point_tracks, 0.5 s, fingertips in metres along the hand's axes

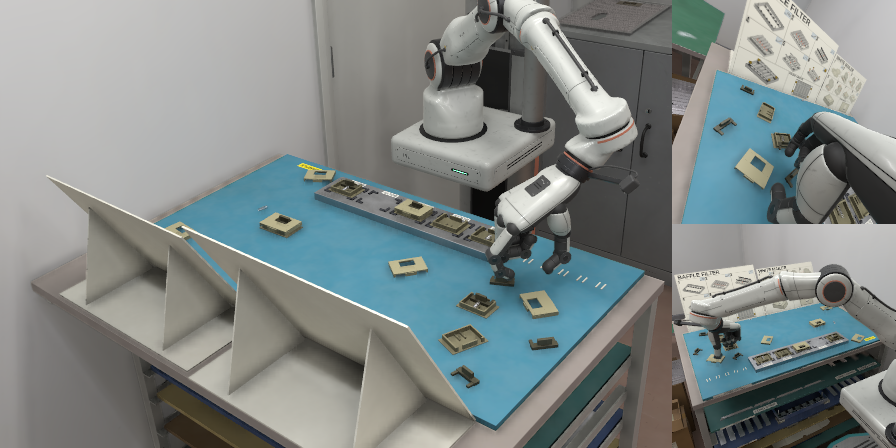R 342 89 1506, 5 87 49, -97 16 -18, 32, tips 22 29 160, 22 104 162, 9 62 105, -14 57 94, -31 55 84. Base. Camera 904, -7 -87 -50
0: (531.6, 214.0, 1.447)
1: (540.8, 270.6, 1.511)
2: (513.4, 275.4, 1.502)
3 thumb: (0.022, 0.029, 0.160)
4 index: (0.022, 0.104, 0.162)
5 middle: (0.009, 0.062, 0.105)
6 ring: (-0.014, 0.057, 0.094)
7 little: (-0.031, 0.055, 0.084)
base: (0.000, 0.000, 0.000)

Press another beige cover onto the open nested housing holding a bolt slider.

0: (542.5, 230.3, 1.428)
1: (552.0, 287.6, 1.490)
2: (523.4, 291.6, 1.483)
5 middle: (0.009, 0.062, 0.106)
7 little: (-0.030, 0.055, 0.084)
